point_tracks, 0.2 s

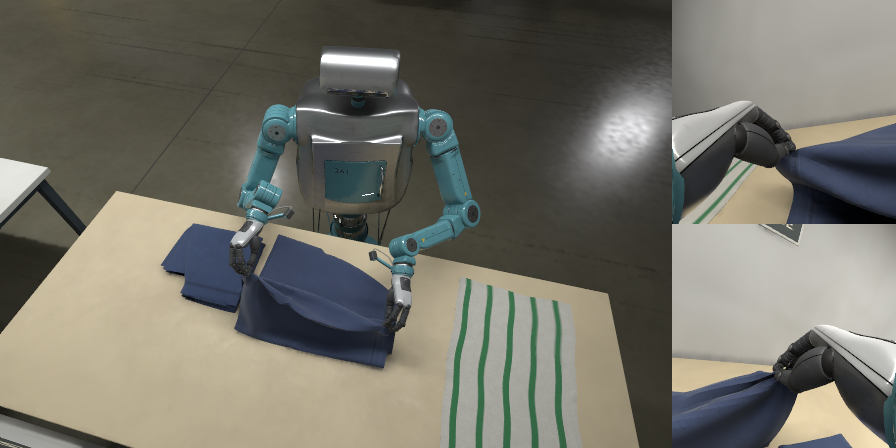R -239 128 1033, 7 98 19, -65 19 -74, 0, tips 14 46 122, 22 55 125, 3 54 124. L 142 275 1048, -38 89 24, -29 -36 88, 0, tips 13 -53 119, 21 -48 123, 3 -59 126. Base. Camera 1951, 1 -60 -80
0: (242.4, 226.9, 1.010)
1: (250.5, 268.7, 1.041)
2: (244.5, 270.7, 1.026)
3: (0.014, 0.046, 0.122)
4: (0.022, 0.055, 0.125)
5: (0.003, 0.054, 0.124)
10: (404.5, 285.3, 1.019)
11: (384.6, 320.1, 1.056)
12: (387.6, 324.4, 1.039)
13: (0.013, -0.053, 0.119)
14: (0.021, -0.048, 0.123)
15: (0.003, -0.059, 0.126)
base: (0.000, 0.000, 0.000)

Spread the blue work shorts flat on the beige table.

0: (242.4, 227.0, 1.011)
1: (250.6, 268.8, 1.041)
2: (244.6, 270.8, 1.027)
3: (0.018, 0.069, 0.110)
4: (0.020, 0.035, 0.115)
5: (0.005, 0.045, 0.120)
10: (404.4, 285.5, 1.020)
11: (384.6, 320.2, 1.057)
12: (387.6, 324.5, 1.040)
13: (0.018, -0.069, 0.110)
14: (0.020, -0.036, 0.116)
15: (0.004, -0.046, 0.120)
